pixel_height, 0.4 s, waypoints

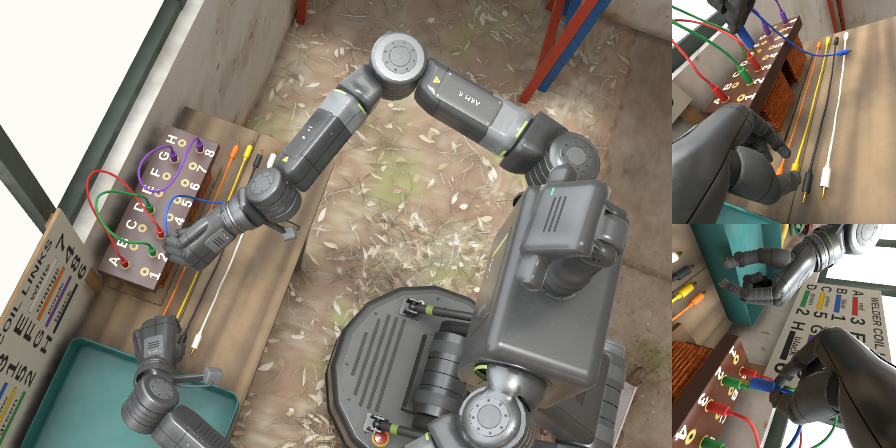R -152 1290 423, -75 60 28, -36 0 -93, 0, tips 15 37 124, 16 55 126, 7 45 66, -10 42 59, -21 40 53. L -141 1414 282, 17 97 19, 26 14 -96, 7, tips 15 -31 125, 15 -62 125, 6 -44 74, -10 -40 66, -21 -39 60. Base. Camera 1509, 10 94 34, 99 -10 0

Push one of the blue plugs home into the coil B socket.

R151232202t500506498i501494498m500500500r500500500l500500499 L178337095500500500501t500500500i500500500m500500500r500500499l500500500 B500500500
